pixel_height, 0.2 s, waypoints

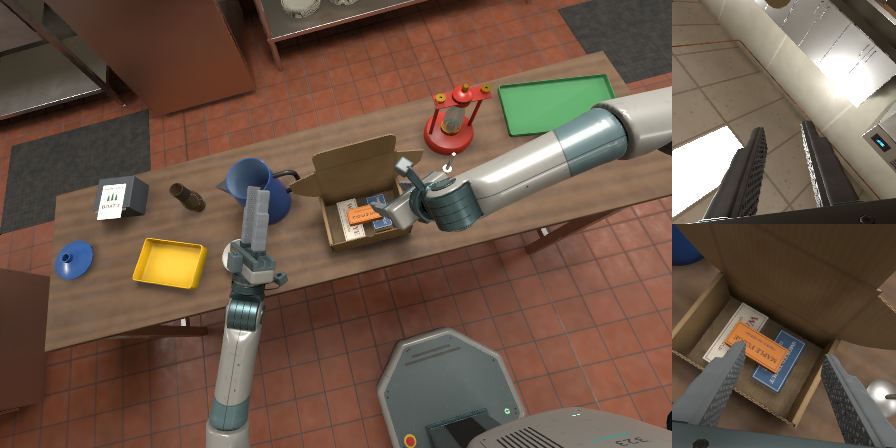R 52 705 304, -32 84 44, 81 0 59, 75. L -218 566 261, 21 -48 85, -66 58 48, 35. Base. Camera 911, -10 94 32, 99 11 0

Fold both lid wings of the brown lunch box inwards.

R393190214498490499497 L265182357514496535500
